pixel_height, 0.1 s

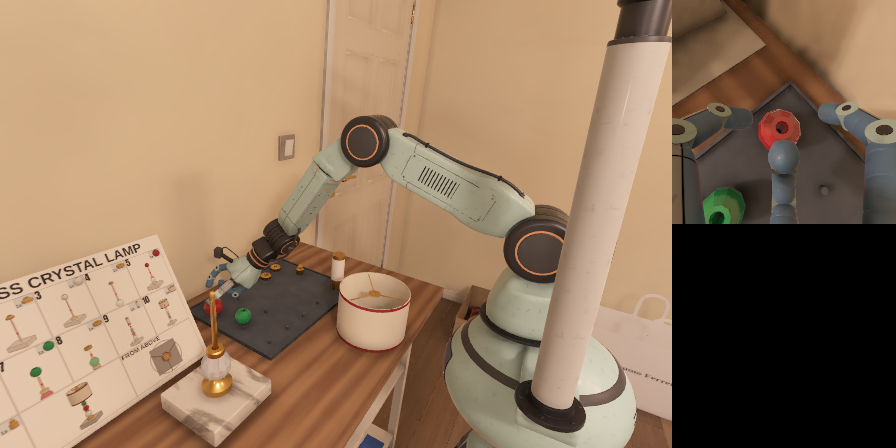R -287 556 854, -68 73 -6, 13 20 97, 54, tips 0 -40 140, 39 22 146, 18 -10 95. Base. Camera 612, 2 35 93, 100 -7 0

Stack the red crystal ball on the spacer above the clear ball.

R216298048500500500501t500500500i500500500m500500500 B500500500
